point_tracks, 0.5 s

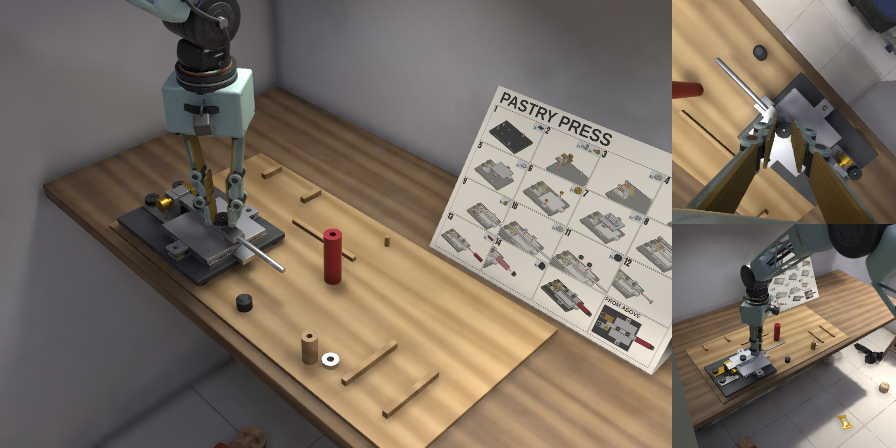R -190 -24 1267, 0 80 60, -99 -9 12, 26. Base. Camera 844, 0 -80 -60
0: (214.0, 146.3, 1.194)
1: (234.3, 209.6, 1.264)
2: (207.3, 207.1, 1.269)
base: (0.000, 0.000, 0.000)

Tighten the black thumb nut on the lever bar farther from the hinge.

0: (214.0, 146.2, 1.195)
1: (226.1, 209.9, 1.263)
2: (215.5, 206.8, 1.270)
